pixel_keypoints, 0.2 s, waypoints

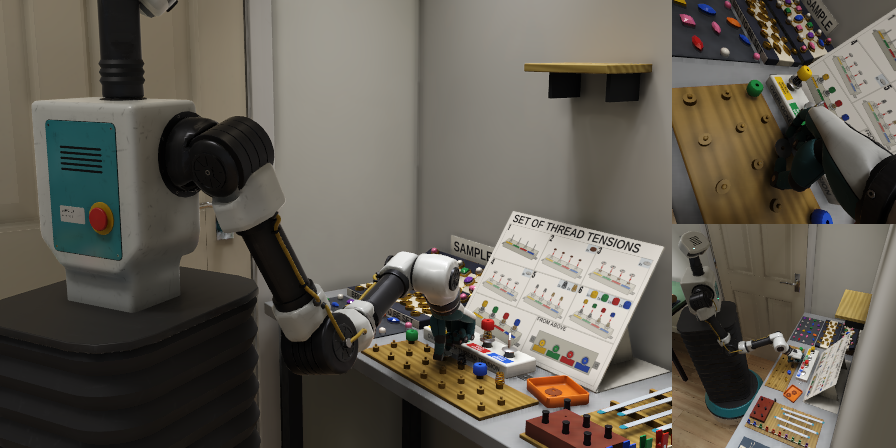R 217 264 1680, 1 98 21, 42 -20 89, 21, tips 16 21 106, 17 72 107, 7 44 74, -10 40 66, -22 39 59. Base. Camera 617, -1 -98 -20

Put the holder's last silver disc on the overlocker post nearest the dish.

R608610500604700502609691499t501505500i500496500m500500498r500500499l500500500 B500500500
